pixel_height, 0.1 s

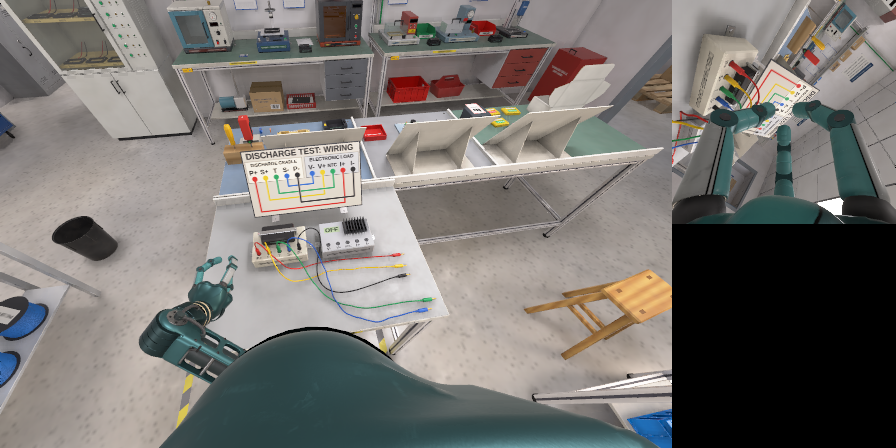R -309 597 319, -2 24 97, -15 -96 23, 25, tips 0 -21 153, 18 10 153, -18 11 152. Base. Camera 791, 0 79 61, 100 0 0

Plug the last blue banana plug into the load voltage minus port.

R231264200504488488500t500501500i500501500m500500500 B500500500
